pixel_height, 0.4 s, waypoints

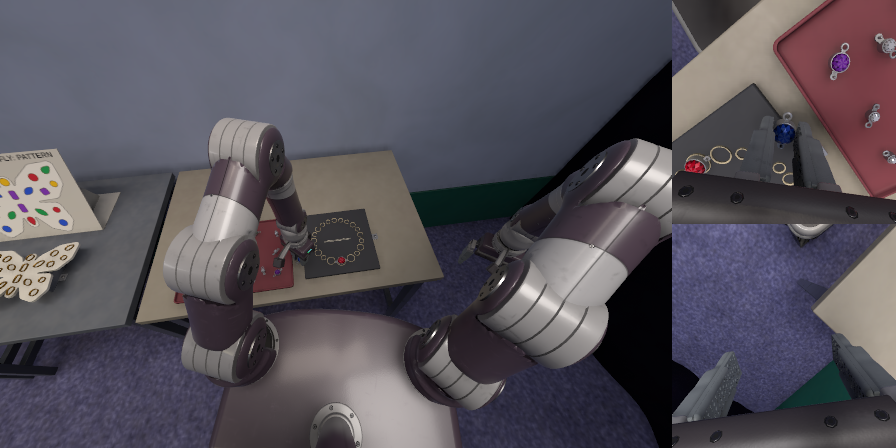R 416 651 285, 0 100 0, -87 0 49, 94. L -117 728 347, -2 100 -1, -80 -1 60, 23. Base. Camera 788, 0 83 55, 100 0 0

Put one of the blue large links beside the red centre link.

R479265137500500500500 L334253058500527499495
